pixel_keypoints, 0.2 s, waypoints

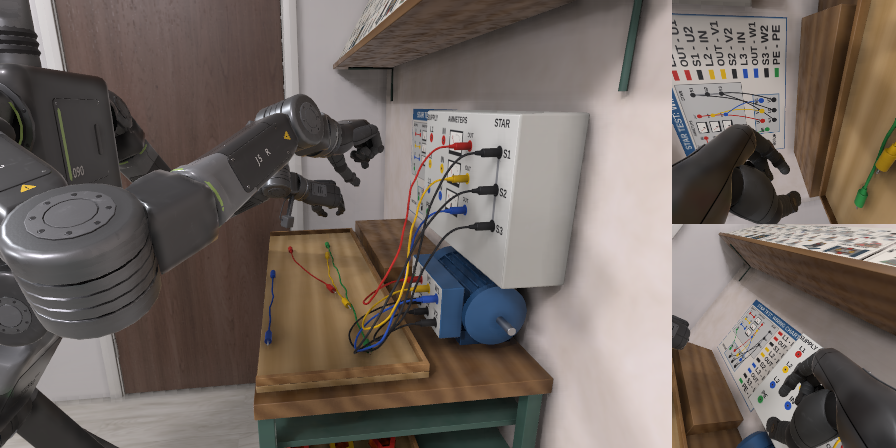R 43 -96 743, 38 61 70, 42 -79 46, 14, tips 15 26 125, 16 68 125, 7 43 74, -10 40 66, -21 40 59. L -13 -30 1147, 13 37 92, -99 11 9, 11, tips 15 -28 125, 15 -65 125, 6 -44 74, -10 -40 66, -21 -39 60. Base. Camera 418, -1 -96 -28

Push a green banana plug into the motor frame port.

R472379559480460564492443560t500500500i500500500m500500500r500500500l500499501 L489474570486506557494505561t499499499i499501500m500500500r500500500l500500500 B500500500
